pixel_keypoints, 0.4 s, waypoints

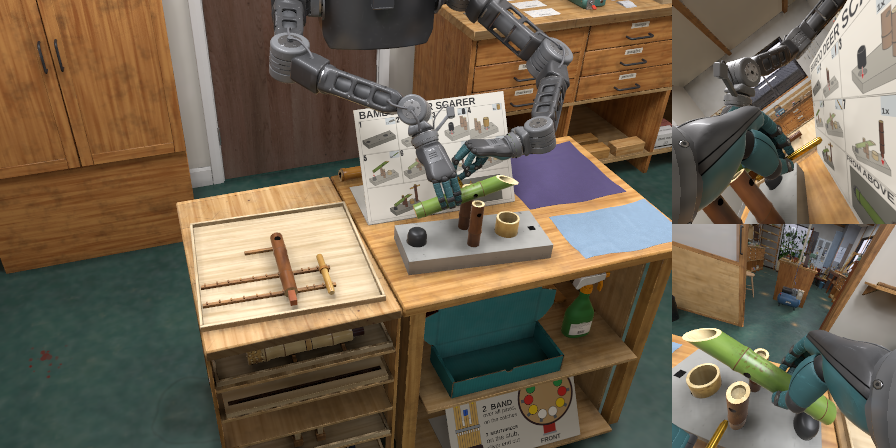R 275 -64 1611, 33 76 56, 14 54 -83, 29, tips 14 25 124, 21 69 125, 4 69 125, -13 70 122. L 311 -126 1728, -57 73 38, 80 38 46, 5, tips 15 -37 124, 24 -56 126, 6 -57 126, -10 -43 56. Base. Camera 1786, -2 -81 -58

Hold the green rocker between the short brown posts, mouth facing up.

R601410510611465505615477513t503535486i499481494m500490496r500495499 L651370500623427499618422501t502485495i498508497m499507497r500501501 B500499500
